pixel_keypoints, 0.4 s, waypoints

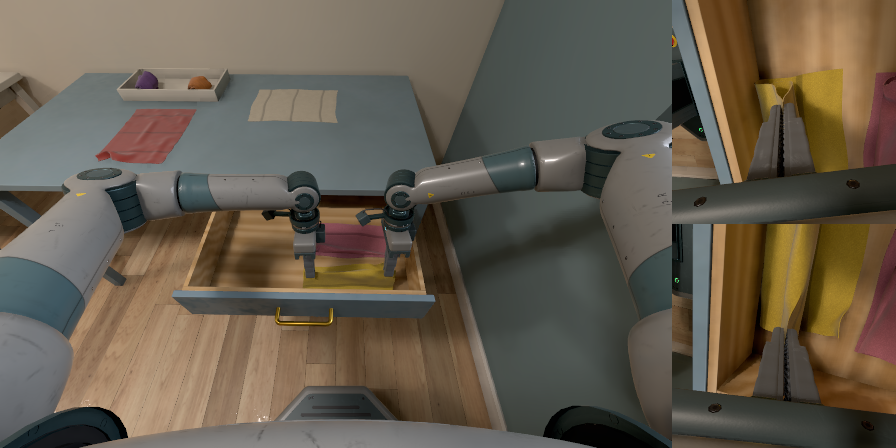R 144 127 743, 1 77 64, -2 -64 77, 3. L -70 131 740, 1 77 64, -2 -64 77, 2. Base. Head 0 52. Camera 1433, 0 -61 -79

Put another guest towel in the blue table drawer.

R551513576548564562546556562 L471515576475561556474566565 B500500500
